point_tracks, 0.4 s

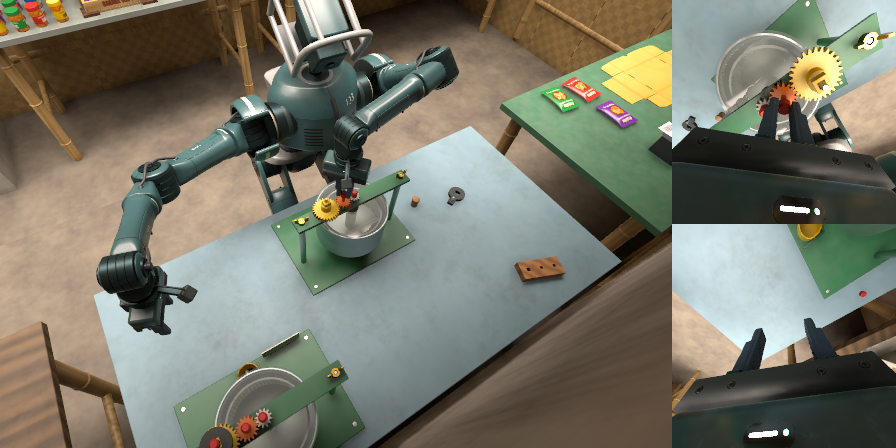R -359 193 787, -5 55 83, 17 83 -53, 55. L 22 -85 994, -5 56 83, -96 -26 12, 17. Base. Camera 1061, 5 -55 -84
0: (143.2, 292.1, 0.686)
1: (165.9, 298.0, 0.806)
2: (163.2, 332.0, 0.767)
10: (346.6, 159.6, 0.894)
11: (336.5, 189.4, 0.996)
12: (349.7, 192.8, 0.992)
base: (0.000, 0.000, 0.000)

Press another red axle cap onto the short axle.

0: (143.2, 292.1, 0.686)
1: (166.0, 297.9, 0.807)
2: (163.2, 332.1, 0.766)
10: (346.5, 163.6, 0.902)
11: (339.6, 192.9, 1.003)
12: (346.7, 194.8, 1.001)
